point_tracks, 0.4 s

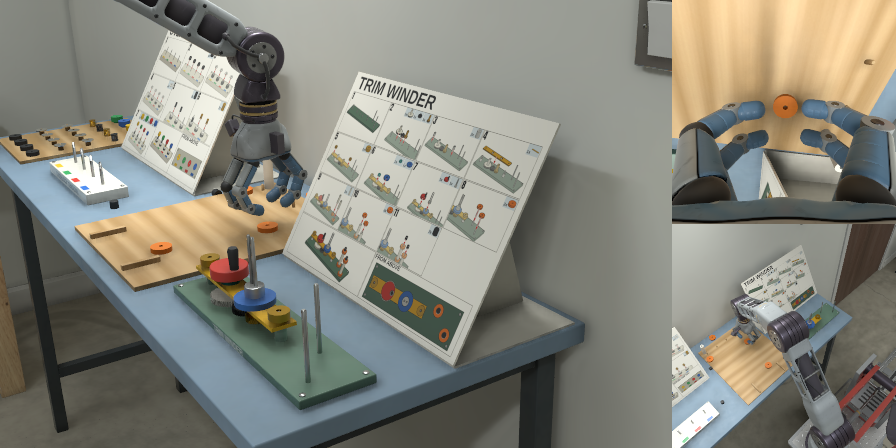R -114 -24 1421, 4 93 36, 75 -26 61, 35, tips 18 -26 130, 18 26 131, -18 26 131, -18 -26 131. Base. Camera 1335, -4 -94 -35
0: (259.6, 136.3, 1.378)
1: (250.9, 212.3, 1.404)
2: (278.1, 203.7, 1.438)
3: (0.018, -0.026, 0.130)
4: (0.018, 0.026, 0.131)
5: (-0.018, 0.026, 0.131)
6: (-0.018, -0.026, 0.131)
base: (0.000, 0.000, 0.000)

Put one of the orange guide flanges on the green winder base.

0: (259.9, 137.9, 1.381)
1: (251.4, 213.7, 1.407)
2: (278.7, 204.9, 1.441)
